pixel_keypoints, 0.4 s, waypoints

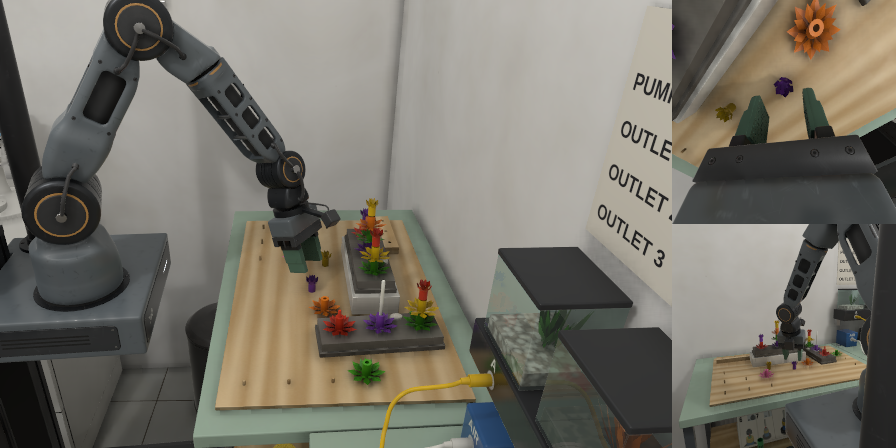R -61 72 1045, 23 92 31, -49 38 -78, 44. Base. Camera 613, 3 -89 -45

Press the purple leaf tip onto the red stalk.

R457476501480552498465570504
